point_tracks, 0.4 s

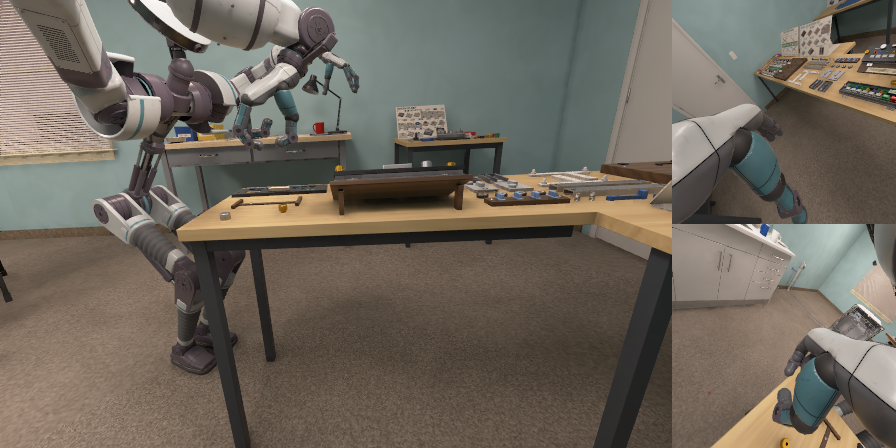R -137 -155 628, 5 95 31, -90 18 -40, 12, tips 24 35 133, 26 81 135, 8 55 93. L 16 -616 1392, 5 95 31, -94 -6 34, 119, tips 22 14 152, 30 -130 154, 6 -130 154. Base. Camera 969, -5 -95 -31
0: (261.4, 85.6, 0.591)
1: (276.4, 147.9, 0.635)
2: (261.3, 149.3, 0.622)
3: (0.024, 0.035, 0.133)
4: (0.026, 0.081, 0.135)
5: (0.008, 0.055, 0.093)
10: (337.1, 60.0, 1.355)
11: (324.4, 90.5, 1.416)
12: (352.9, 87.7, 1.369)
13: (0.022, 0.014, 0.152)
14: (0.030, -0.130, 0.154)
15: (0.006, -0.130, 0.154)
base: (0.000, 0.000, 0.000)

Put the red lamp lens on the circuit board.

0: (261.6, 85.6, 0.591)
1: (276.7, 147.9, 0.635)
2: (261.5, 149.3, 0.622)
5: (0.008, 0.055, 0.092)
10: (337.2, 60.0, 1.356)
11: (324.5, 90.5, 1.416)
12: (353.0, 87.7, 1.369)
base: (0.000, -0.039, 0.047)
